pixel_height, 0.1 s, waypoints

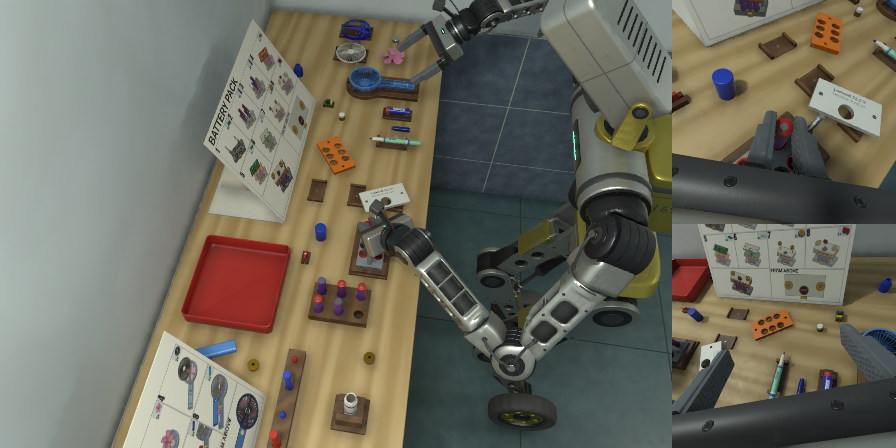R 164 993 1148, -80 57 -17, -21 0 98, 110. L 58 1147 782, -40 61 68, 87 1 50, 17. Base. Camera 1224, -1 83 56, 100 1 0

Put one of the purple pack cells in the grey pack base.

R408062231499499501500 L367224078500500500515 B500500500
